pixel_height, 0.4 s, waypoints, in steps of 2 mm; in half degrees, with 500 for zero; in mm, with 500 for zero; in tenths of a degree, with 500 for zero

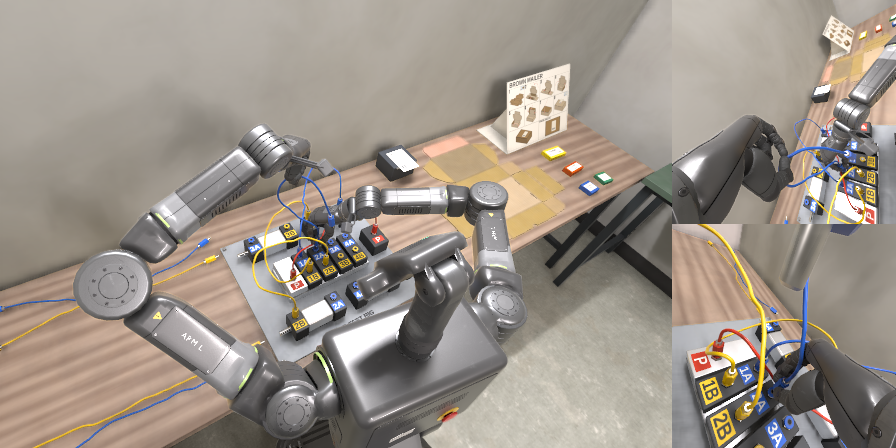R 34 946 735, -14 98 -12, -92 -8 39, 6, tips 14 33 124, 24 52 125, 5 57 125, -10 43 56, -22 41 51. L -23 619 659, 5 98 18, -27 19 -94, 0, tips 18 -39 107, 20 -52 109, 7 -45 63, -10 -43 56, -22 -42 51. Base. Camera 1863, 7 76 64, 100 -10 0

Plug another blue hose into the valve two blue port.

R315239459500500500494t502522492i497490496m500491495r500500500l501499501 L298175622500500500501t500492495i501509494m500500501r500501500l500500500 B500500500
